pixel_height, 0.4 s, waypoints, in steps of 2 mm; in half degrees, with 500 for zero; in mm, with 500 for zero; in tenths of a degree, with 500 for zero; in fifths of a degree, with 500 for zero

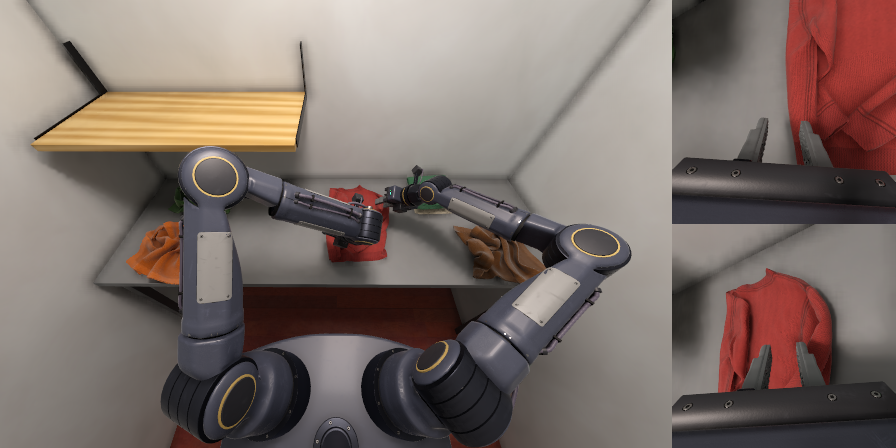R 168 597 559, -47 74 47, 86 50 8, 29. L -11 586 416, -36 80 48, 89 46 -9, 36. Base. Head 0 52. Camera 1468, 0 79 61, 100 0 0

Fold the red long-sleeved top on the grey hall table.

R402221436494498466500 L338216441502503467500 B500500500 E501499
